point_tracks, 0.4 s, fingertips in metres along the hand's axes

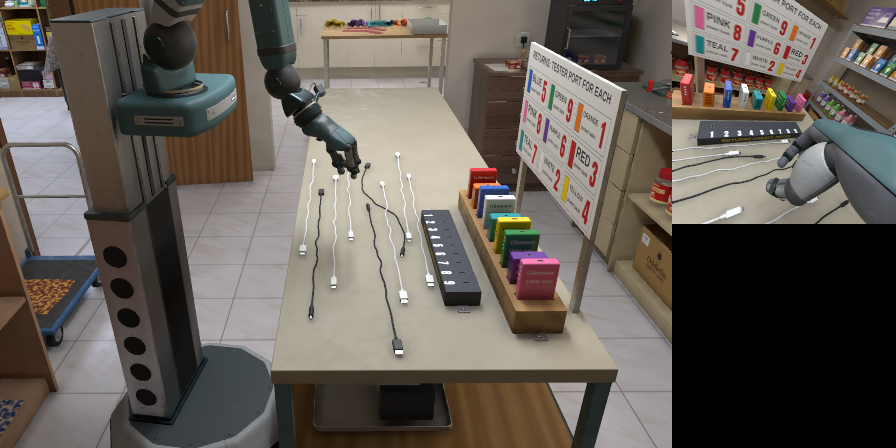R 25 -116 1229, 22 75 62, 71 31 -63, 10, tips 15 29 124, 15 65 126, 6 44 75. Base. Camera 639, -1 -89 -45
0: (334.2, 123.2, 1.155)
1: (341.3, 168.5, 1.239)
2: (351.2, 171.9, 1.220)
3 thumb: (0.015, 0.029, 0.124)
4 index: (0.015, 0.065, 0.126)
5 middle: (0.006, 0.044, 0.075)
base: (0.000, 0.000, 0.000)

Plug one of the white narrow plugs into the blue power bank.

0: (334.0, 123.1, 1.155)
1: (341.2, 168.4, 1.239)
2: (351.2, 171.9, 1.220)
5 middle: (0.006, 0.043, 0.075)
base: (0.013, 0.001, 0.144)
